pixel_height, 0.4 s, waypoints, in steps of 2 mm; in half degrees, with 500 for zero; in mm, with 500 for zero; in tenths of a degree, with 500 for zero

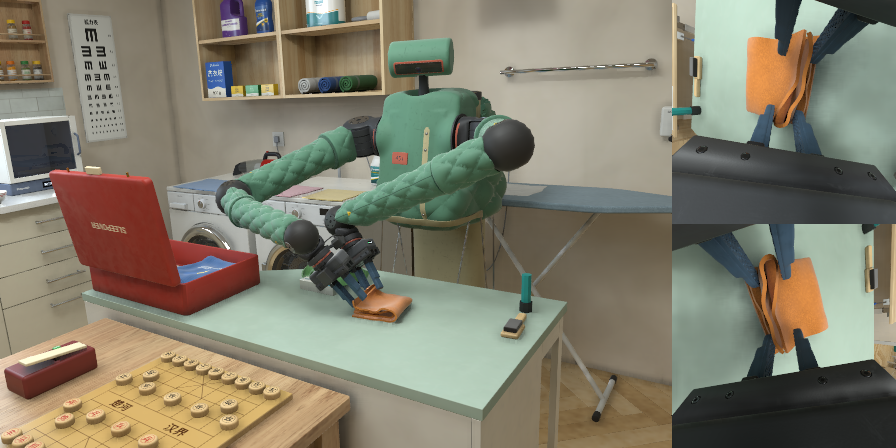R 26 534 1372, 63 76 -14, 66 -62 -43, 27. L 72 534 1443, 38 76 -52, -66 62 43, 27. Base. Camera 1375, -1 24 97, 100 5 0

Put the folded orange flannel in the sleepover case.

R343287431503504507499 L361278430503500505500 B500500500
